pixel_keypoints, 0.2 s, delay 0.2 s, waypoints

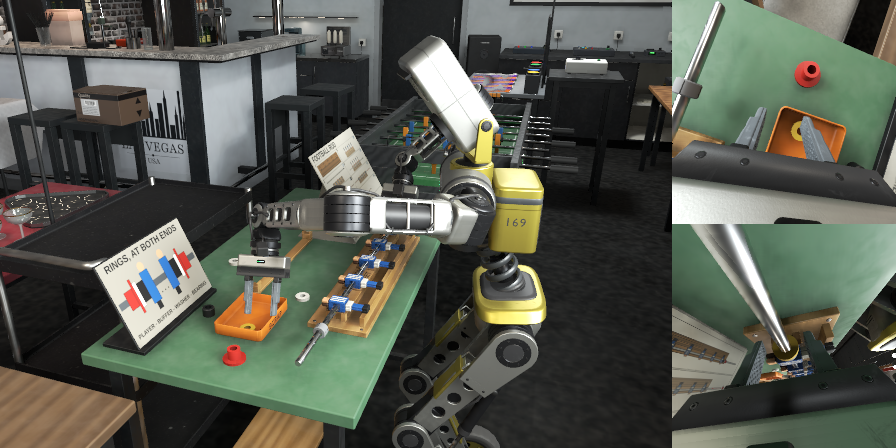R 185 -6 1846, -21 94 -27, 94 12 -31, 54. L -168 191 1307, -6 99 -8, -98 -5 19, 48. Base. Camera 740, 0 -93 -38

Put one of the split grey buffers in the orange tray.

R564445499551496496562498502 L443560422434628475464632471 B499500500
